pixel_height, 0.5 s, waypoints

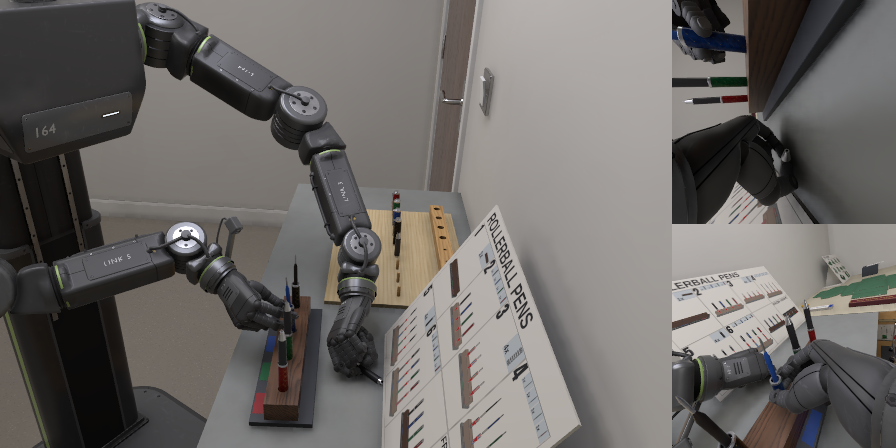R -65 544 721, 83 53 17, 19 0 -98, 7, tips 13 28 105, 19 47 106, 6 49 105, -8 36 47, -18 35 43. L 58 613 665, 48 71 -52, 73 0 68, 1, tips 15 -28 90, 15 -48 92, 6 -36 54, -8 -34 50, -18 -33 44. Base. Camera 616, 1 46 89, 100 -2 0

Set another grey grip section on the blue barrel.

R287313072500500500493t501519493i499489495m499491496r500500500l500500500 L362357030500500500499t501495497i501505497m500498498r500499498l500499499 B500500500
